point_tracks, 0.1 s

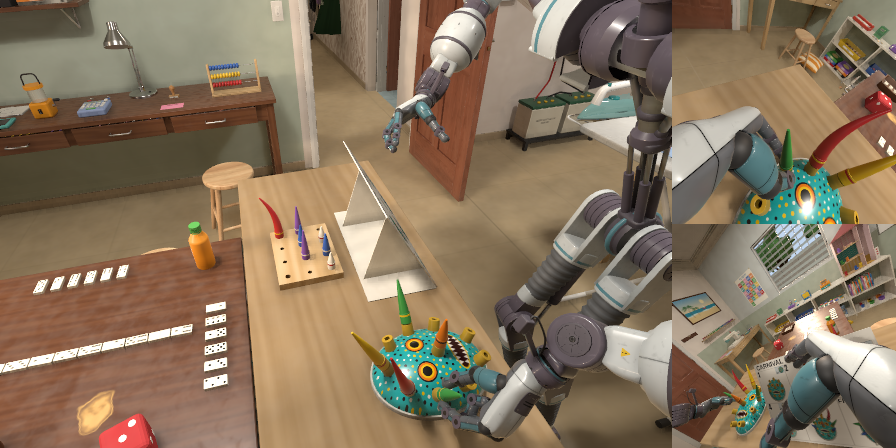R 227 -229 1071, 19 86 -47, -98 14 -14, 119, tips 21 -14 152, 30 130 154, 6 130 154. L 209 318 725, -56 19 81, 25 -89 39, 9, tips 22 -37 153, 24 -77 155, 9 -56 79. Base. Camera 1541, -4 -80 -60
0: (406.0, 107.0, 1.127)
1: (442.2, 136.0, 1.081)
2: (393.7, 141.9, 1.062)
3: (0.021, -0.014, 0.152)
4: (0.030, 0.130, 0.154)
5: (0.006, 0.130, 0.154)
10: (507.6, 407.7, 0.628)
11: (449.3, 387.3, 0.730)
12: (447.1, 403.8, 0.719)
13: (0.022, -0.037, 0.153)
14: (0.024, -0.077, 0.155)
15: (0.009, -0.056, 0.079)
base: (0.000, 0.000, 0.000)

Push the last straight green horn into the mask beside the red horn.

0: (405.7, 107.2, 1.128)
1: (441.9, 136.2, 1.081)
2: (393.4, 142.1, 1.062)
3: (0.021, -0.013, 0.152)
5: (0.006, 0.130, 0.155)
10: (506.5, 407.6, 0.630)
11: (448.7, 387.0, 0.733)
12: (446.4, 404.0, 0.721)
14: (0.024, -0.077, 0.154)
